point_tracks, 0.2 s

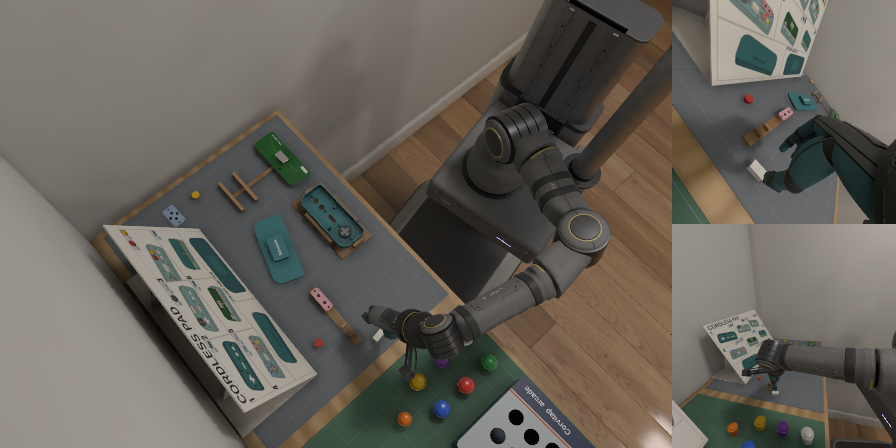R 87 213 1238, -3 37 93, -79 -58 21, 20, tips 12 17 104, 12 62 105, 6 36 62. Base. Camera 1275, 3 -38 -93
0: (383.3, 313.1, 1.126)
1: (384.9, 332.7, 1.234)
2: (369.4, 320.8, 1.242)
3: (0.012, 0.017, 0.104)
4: (0.012, 0.062, 0.105)
5: (0.006, 0.036, 0.062)
base: (0.000, 0.000, 0.000)

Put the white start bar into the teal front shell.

0: (383.0, 319.7, 1.147)
1: (384.6, 339.3, 1.254)
2: (369.9, 326.5, 1.263)
5: (0.006, 0.037, 0.062)
